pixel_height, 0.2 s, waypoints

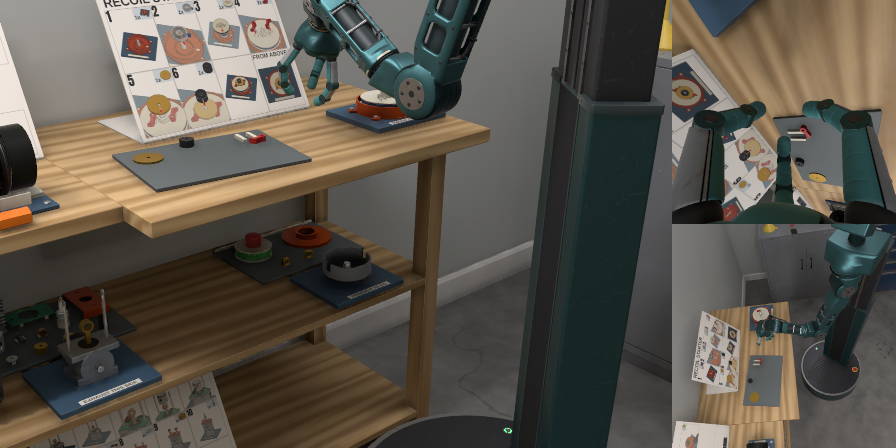R -50 454 1716, -22 94 24, -28 17 -94, 50, tips 0 -33 153, 29 17 152, -29 17 152. Base. Camera 555, 1 40 92, 100 -2 0

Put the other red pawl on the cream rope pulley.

R287098092499488501501i500500501m500500500 B500500500
